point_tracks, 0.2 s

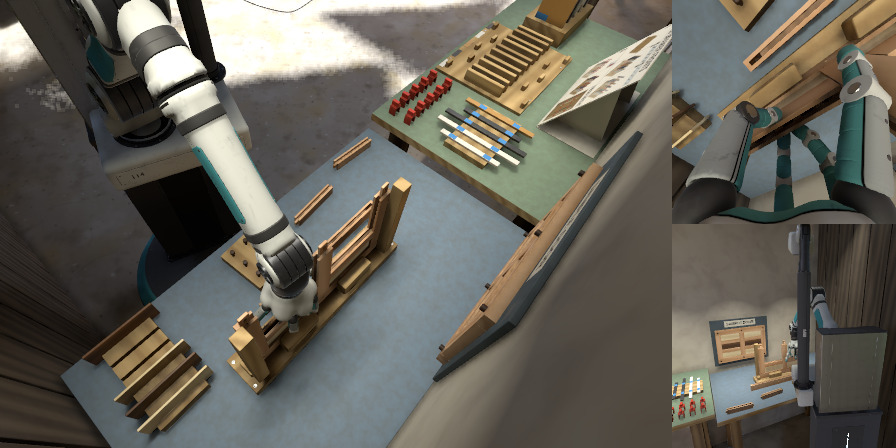R -94 179 818, -6 50 87, 73 61 -30, 17, tips 0 -17 147, 90 -29 145, 10 13 146, -10 13 146, -89 -29 145. Base. Camera 934, 5 -53 -85
0: (287.5, 288.5, 0.715)
1: (283.7, 302.8, 0.824)
2: (296.1, 314.8, 0.813)
3: (0.000, -0.017, 0.147)
4: (0.090, -0.029, 0.145)
5: (0.010, 0.013, 0.146)
6: (-0.010, 0.013, 0.146)
7: (-0.089, -0.029, 0.145)
base: (0.000, 0.000, 0.000)

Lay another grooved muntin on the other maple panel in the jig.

0: (287.5, 288.8, 0.717)
1: (286.1, 305.3, 0.824)
2: (293.5, 312.5, 0.818)
3: (0.000, -0.008, 0.141)
5: (0.010, 0.008, 0.145)
6: (-0.011, 0.008, 0.144)
